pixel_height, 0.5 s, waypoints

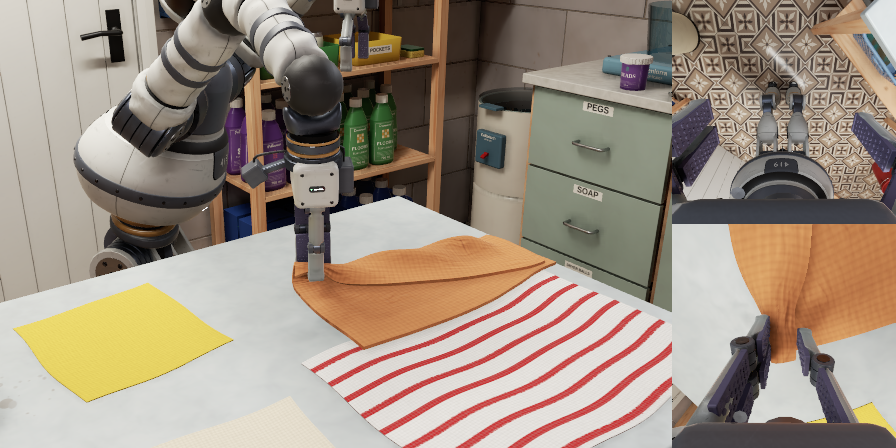R -31 410 884, -1 99 11, 12 11 -99, 25. L 26 255 1390, 0 100 0, -16 0 -99, 120. Camera 451, 0 38 93, 100 1 0

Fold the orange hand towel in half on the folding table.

R325237081493481498491 L351064196
